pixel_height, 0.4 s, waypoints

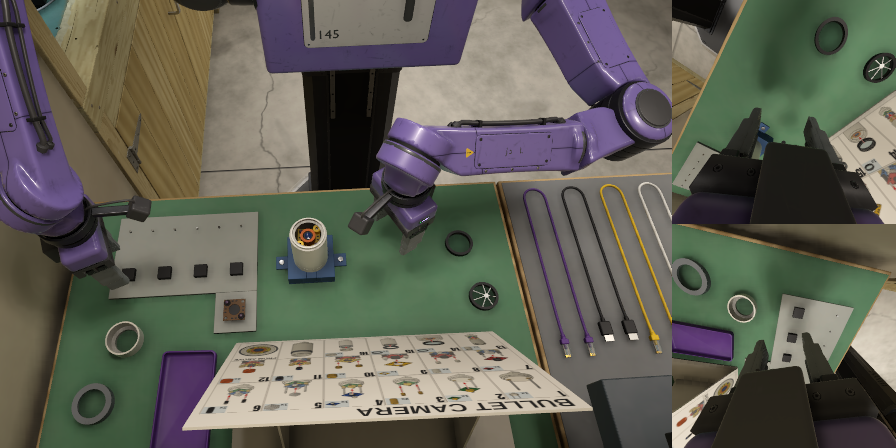R -337 675 286, 0 100 0, -42 0 91, 50. L 95 701 357, -1 100 0, 53 0 -85, 63. Base. Camera 796, 0 89 46, 100 0 0

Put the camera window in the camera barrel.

R111263121500500500500 L461236033500468500500 B500500500
